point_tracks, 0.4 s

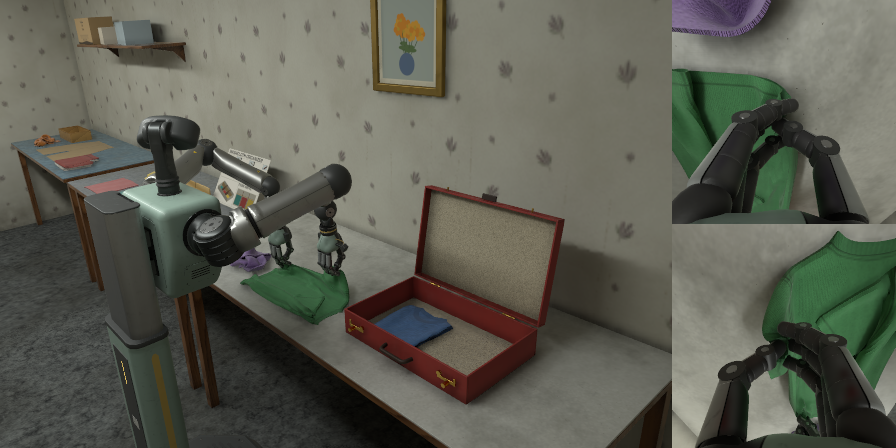R -6 162 1932, 12 91 41, -75 35 -56, 0, tips 0 -7 143, 23 2 144, 0 10 147, -23 3 145. L -199 144 2134, 13 90 41, 75 -36 55, 0, tips 0 -5 140, 23 6 144, 0 -16 152, -23 6 144. Base. Camera 949, -6 -93 -36
0: (328.8, 238.5, 1.884)
1: (335.4, 267.8, 1.938)
2: (331.1, 270.1, 1.927)
3: (0.000, -0.007, 0.143)
4: (0.023, 0.002, 0.144)
5: (0.000, 0.010, 0.147)
6: (-0.023, 0.003, 0.145)
10: (278.6, 232.3, 2.085)
11: (285.9, 258.9, 2.140)
12: (281.7, 260.9, 2.129)
13: (0.000, -0.005, 0.140)
14: (0.023, 0.006, 0.144)
15: (0.000, -0.016, 0.152)
16: (-0.023, 0.006, 0.144)
base: (0.000, 0.000, 0.000)

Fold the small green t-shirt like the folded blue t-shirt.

0: (316.9, 241.8, 1.849)
1: (325.6, 270.3, 1.908)
2: (321.3, 272.9, 1.897)
3: (0.000, -0.001, 0.140)
4: (0.023, 0.001, 0.144)
5: (0.000, 0.002, 0.144)
10: (273.5, 233.2, 2.073)
11: (282.6, 258.8, 2.133)
12: (278.5, 261.2, 2.122)
13: (0.000, -0.007, 0.139)
14: (0.023, 0.007, 0.144)
15: (0.000, 0.006, 0.143)
